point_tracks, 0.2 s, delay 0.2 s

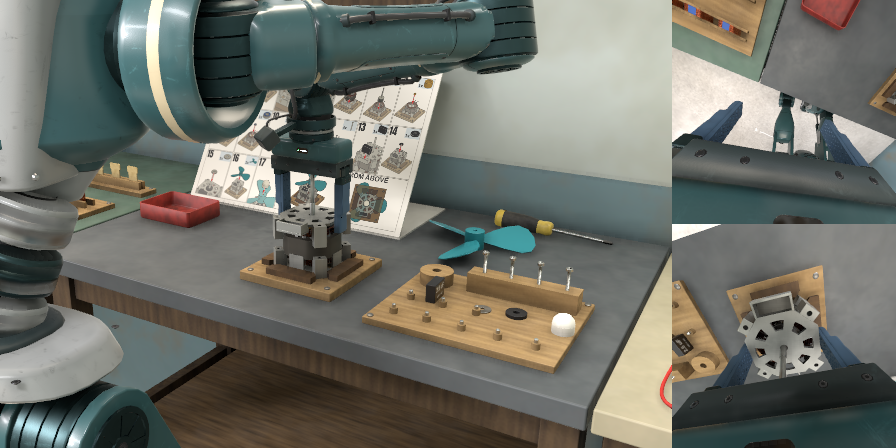R -35 -8 1115, 0 95 32, -86 -17 49, 86. L -418 -189 1142, -1 95 32, 93 12 -33, 110. Base. Camera 435, 1 -95 -32
0: (310.5, 137.0, 1.077)
1: (342.2, 223.3, 1.089)
2: (281.3, 211.5, 1.141)
10: (48.9, 15.6, 1.104)
11: (93.3, 100.9, 1.121)
12: (23.2, 95.1, 1.164)
base: (0.000, 0.000, 0.000)

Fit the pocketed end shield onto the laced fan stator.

0: (310.6, 137.0, 1.077)
1: (346.7, 224.2, 1.086)
2: (277.2, 210.7, 1.145)
10: (49.1, 15.4, 1.104)
11: (93.5, 100.8, 1.121)
12: (23.4, 94.9, 1.164)
